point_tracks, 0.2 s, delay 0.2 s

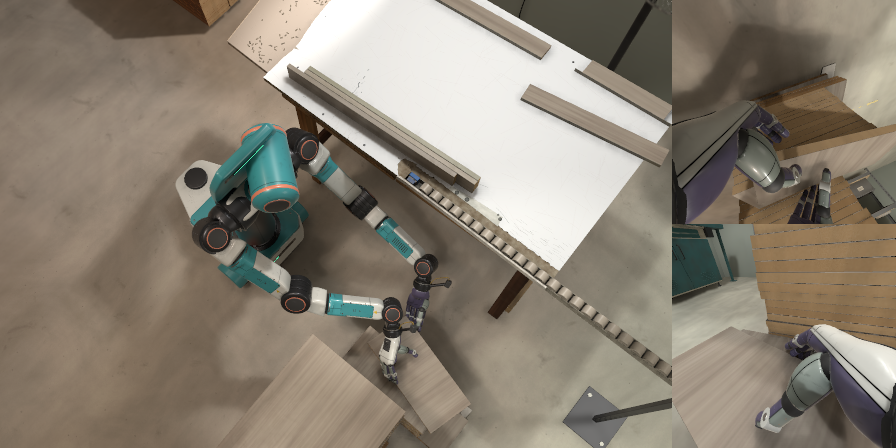R 234 491 2021, 56 65 51, -62 74 -25, 93, tips 15 -10 122, 21 103 119, 4 102 124, -13 106 119, -28 102 98. L 290 361 2100, -24 91 -33, -8 -35 -93, 45, tips 15 -18 122, 21 -78 123, 4 -78 123, -12 -78 120, -28 -79 107. Camera 2439, -7 -37 -92
0: (385.5, 348.1, 1.960)
1: (413.6, 354.0, 2.036)
2: (393.8, 380.6, 2.007)
3: (0.015, -0.010, 0.122)
4: (0.021, 0.103, 0.119)
5: (0.004, 0.102, 0.124)
6: (-0.013, 0.106, 0.119)
7: (-0.028, 0.102, 0.098)
10: (423.7, 292.8, 2.140)
11: (417.6, 323.2, 2.070)
12: (416.6, 326.8, 2.131)
13: (0.015, -0.018, 0.122)
14: (0.021, -0.078, 0.123)
15: (0.004, -0.078, 0.123)
16: (-0.012, -0.078, 0.120)
17: (-0.028, -0.079, 0.107)

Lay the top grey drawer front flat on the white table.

0: (378.4, 342.1, 1.919)
1: (407.3, 348.4, 1.995)
2: (387.0, 375.4, 1.966)
5: (0.004, 0.105, 0.123)
6: (-0.013, 0.105, 0.119)
7: (-0.028, 0.101, 0.098)
10: (422.2, 302.9, 2.131)
11: (415.0, 333.3, 2.064)
12: (414.0, 336.5, 2.112)
13: (0.015, -0.023, 0.122)
14: (0.021, -0.070, 0.123)
15: (0.004, -0.071, 0.123)
16: (-0.012, -0.071, 0.120)
17: (-0.028, -0.073, 0.108)
